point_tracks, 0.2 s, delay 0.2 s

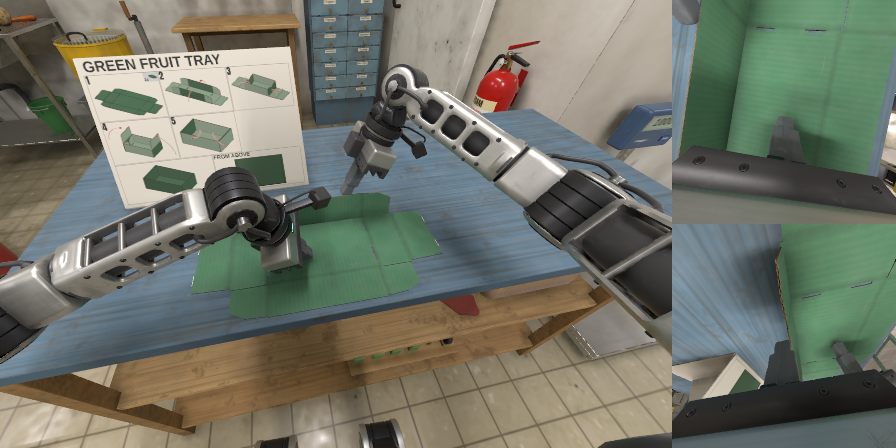R 23 -73 541, -41 68 60, 21 71 -67, 0. L -58 54 495, 30 40 87, 15 88 -45, 0. Base. Head -7 47. Camera 412, 0 -69 -73
0: (375.5, 136.7, 0.469)
1: (345.0, 184.9, 0.548)
2: (347.3, 190.9, 0.535)
10: (272.3, 227.1, 0.391)
11: (305.0, 256.4, 0.490)
12: (304.0, 246.6, 0.499)
base: (0.000, 0.000, 0.000)
head: (-0.129, 0.813)

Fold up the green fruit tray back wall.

0: (388.4, 166.2, 0.428)
1: (353.7, 214.2, 0.506)
2: (356.5, 221.5, 0.492)
10: (273.1, 229.2, 0.396)
11: (305.0, 258.2, 0.496)
12: (303.9, 248.3, 0.505)
